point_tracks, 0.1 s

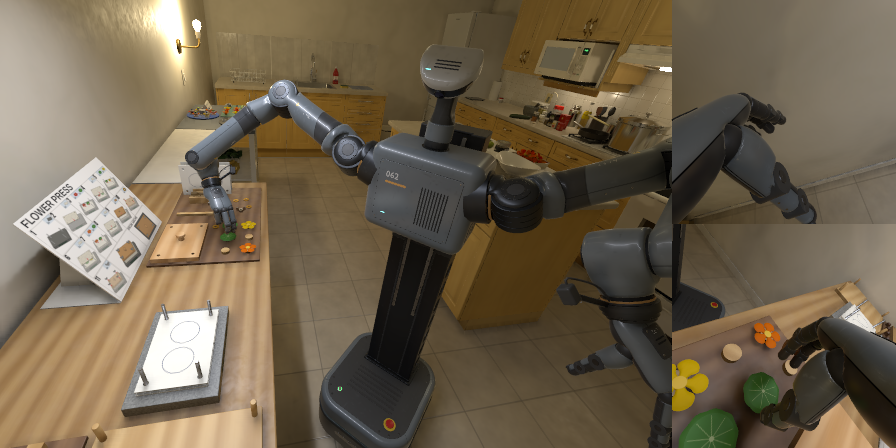R -386 1 1105, -8 85 53, 56 47 -68, 61, tips 17 8 124, 27 85 125, 6 86 125, -13 40 67. L 409 263 458, -8 84 53, -42 -51 75, 96, tips 17 13 122, 29 -106 123, 6 -107 125, -18 -107 121. Camera 1548, 8 -85 -53
0: (221.7, 192.6, 1.042)
1: (222.0, 217.9, 1.132)
2: (229.3, 228.7, 1.077)
3: (0.017, 0.008, 0.124)
4: (0.027, 0.085, 0.125)
5: (0.006, 0.086, 0.125)
6: (-0.013, 0.040, 0.067)
10: (667.4, 351.4, 0.394)
11: (575.3, 368.4, 0.502)
12: (662.3, 443.7, 0.415)
13: (0.017, 0.013, 0.122)
14: (0.029, -0.106, 0.123)
15: (0.006, -0.107, 0.125)
16: (-0.018, -0.107, 0.121)

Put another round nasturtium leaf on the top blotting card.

0: (222.0, 195.1, 1.046)
1: (222.3, 220.0, 1.137)
2: (229.5, 231.0, 1.082)
4: (0.027, 0.086, 0.125)
10: (667.0, 351.4, 0.394)
11: (575.0, 368.3, 0.502)
12: (661.9, 443.7, 0.415)
